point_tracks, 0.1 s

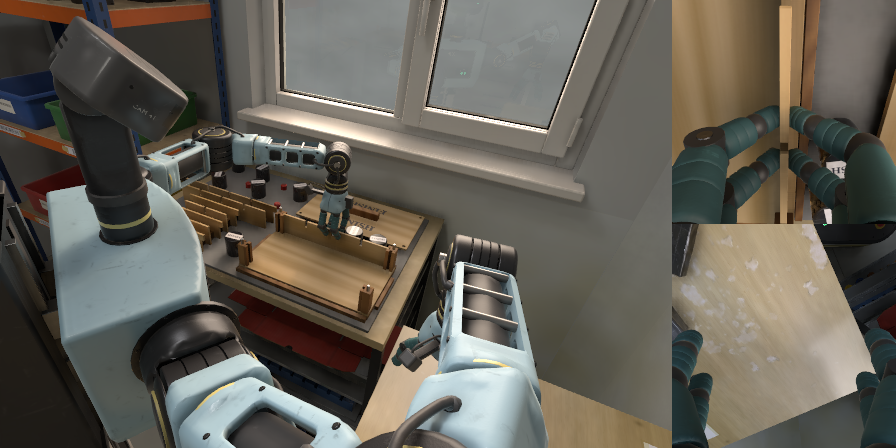R 146 233 555, -6 83 56, -55 -49 67, 112, tips 19 -66 131, 19 66 131, -19 66 131, -19 -66 131. L -8 23 1075, -6 84 54, 44 -46 77, 0, tips 19 8 130, 19 -7 131, -19 -7 131, -19 8 130. Base. Camera 700, 6 -83 -56
0: (456.3, 328.5, 0.488)
1: (473.0, 423.5, 0.510)
2: (405.8, 352.1, 0.599)
3: (0.019, -0.066, 0.131)
4: (0.019, 0.066, 0.131)
5: (-0.019, 0.066, 0.131)
6: (-0.019, -0.066, 0.131)
10: (334.8, 193.1, 1.011)
11: (333.8, 229.5, 1.083)
12: (330.6, 232.9, 1.067)
13: (0.019, 0.008, 0.130)
14: (0.019, -0.007, 0.131)
15: (-0.019, -0.007, 0.131)
16: (-0.019, 0.008, 0.130)
base: (0.000, 0.000, 0.000)

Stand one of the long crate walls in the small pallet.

0: (456.2, 328.6, 0.488)
1: (473.1, 423.5, 0.510)
2: (405.8, 352.1, 0.599)
10: (335.1, 191.5, 1.007)
11: (334.1, 228.0, 1.079)
12: (330.9, 231.4, 1.064)
13: (0.019, 0.009, 0.130)
14: (0.019, -0.009, 0.131)
15: (-0.019, -0.008, 0.131)
16: (-0.019, 0.009, 0.131)
